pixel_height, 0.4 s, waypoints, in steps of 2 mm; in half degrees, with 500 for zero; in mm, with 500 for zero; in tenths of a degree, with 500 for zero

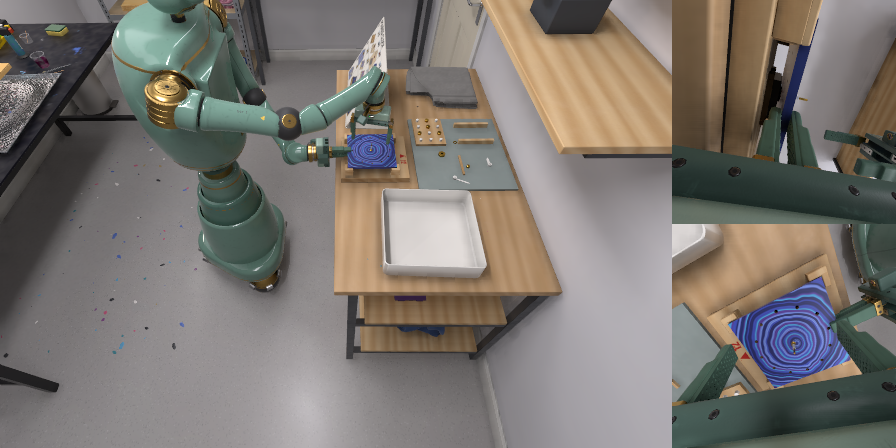R 106 823 947, 0 100 0, -97 0 24, 110. L 32 947 1013, 100 -1 4, -1 -100 0, 9. Base. Camera 1797, -1 82 58, 100 2 0

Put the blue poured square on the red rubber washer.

R370137487 L347151424500500500515 B500500500
